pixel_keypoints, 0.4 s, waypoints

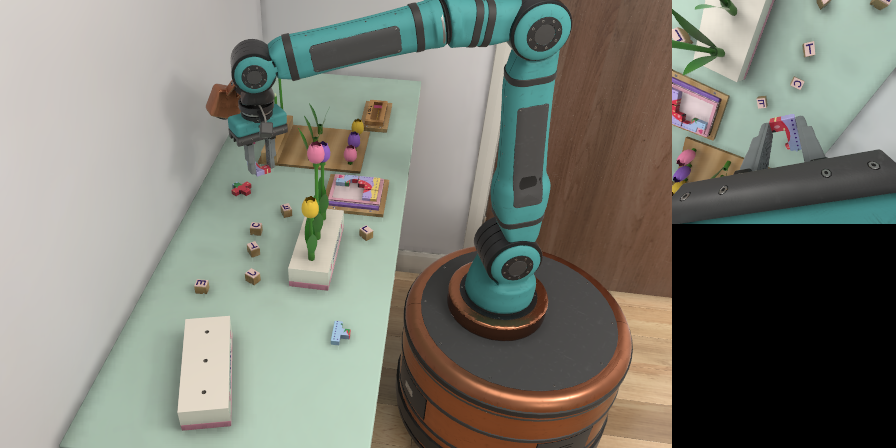R -158 -126 1417, 0 78 63, -86 32 -40, 33. Base. Camera 949, 0 -78 -63

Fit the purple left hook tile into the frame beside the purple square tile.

R494332548498395549490410542 B500500500
